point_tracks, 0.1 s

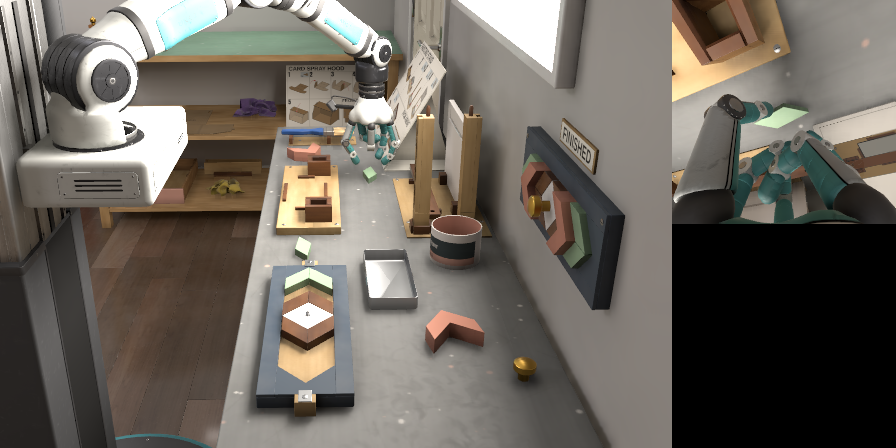R 82 -160 1761, 0 91 41, 96 -12 26, 53, tips 0 -34 147, -21 7 87, 20 28 147, -20 28 147, 15 5 111. Base. Camera 622, 0 -91 -41
0: (370.2, 107.2, 1.713)
1: (354.8, 157.7, 1.752)
2: (383.6, 154.8, 1.771)
3: (0.000, -0.034, 0.147)
4: (-0.021, 0.007, 0.087)
5: (0.020, 0.028, 0.147)
6: (-0.020, 0.028, 0.147)
7: (0.015, 0.005, 0.111)
base: (0.000, 0.000, 0.000)

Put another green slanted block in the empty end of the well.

0: (370.1, 111.5, 1.717)
1: (354.7, 161.8, 1.756)
2: (383.6, 158.9, 1.775)
4: (-0.020, 0.006, 0.094)
7: (0.019, 0.006, 0.104)
